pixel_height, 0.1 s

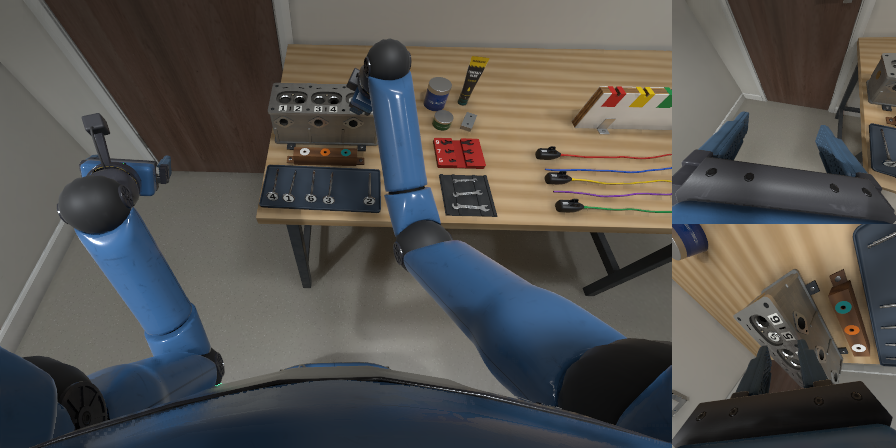R 58 505 640, -13 79 59, -41 50 -76, 38. L -379 460 406, -31 53 79, 94 29 17, 94. Camera 671, 0 86 51, 100 0 0

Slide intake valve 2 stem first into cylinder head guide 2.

R361113159507475476500 L135161211
